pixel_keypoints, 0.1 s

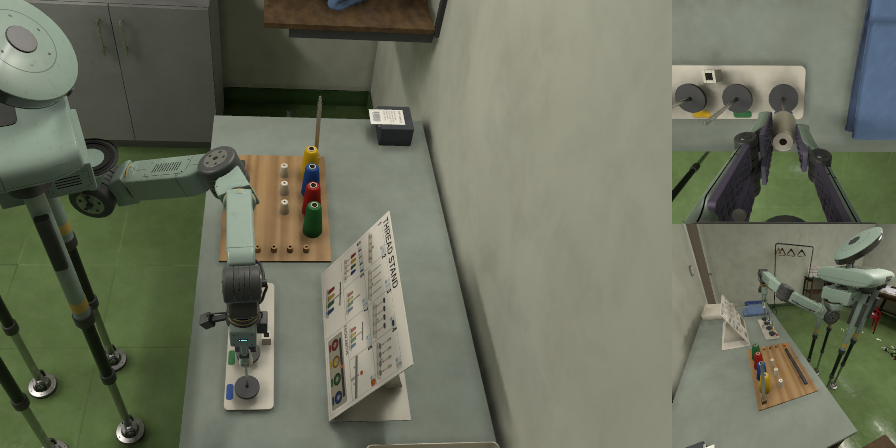R -193 274 1342, -8 66 74, 6 75 -66, 23. Base. Camera 2187, 8 -66 -74

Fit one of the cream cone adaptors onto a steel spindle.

R408650508409684506409707510 B500500500
